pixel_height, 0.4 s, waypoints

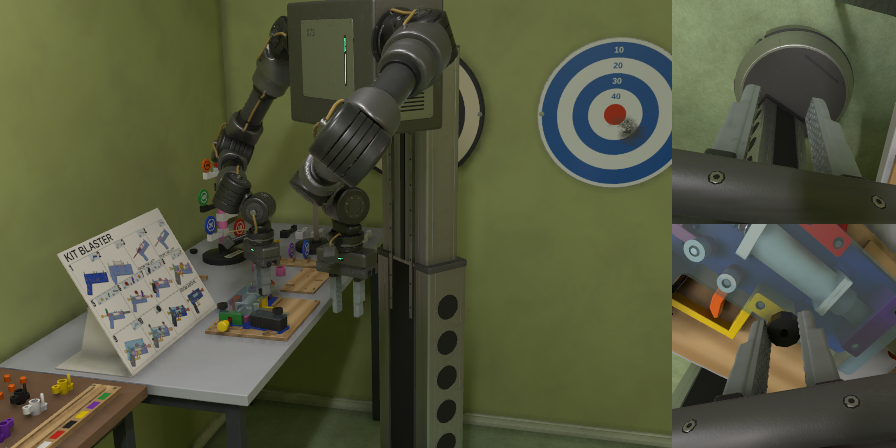R -201 647 1859, 0 100 0, -54 0 84, 23. L 10 535 1409, 0 100 0, -83 0 55, 37. Base. Camera 716, -1 25 97, 100 3 0

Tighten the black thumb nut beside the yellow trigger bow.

R262287068501552500515 L347307181 B500500500
